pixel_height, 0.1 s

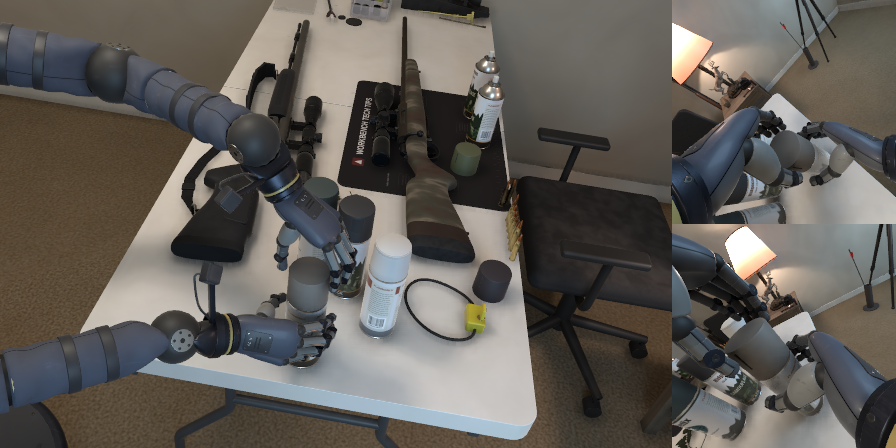R 25 765 665, 44 37 82, 88 0 -47, 75, tips 15 3 125, 21 92 126, 4 94 126, -12 94 122, -27 95 107. L 26 679 664, 0 100 0, -92 0 40, 72, tips 15 -4 125, 21 -91 125, 4 -91 125, -12 -93 122, -28 -94 107. Camera 879, 7 65 75, 100 -10 0

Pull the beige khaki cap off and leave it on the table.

R304309113500500500494t500502499i500496500m500495500r500495500l499488503 L307276191500500500504t500503499i500498500m500498500r500500500l501502501
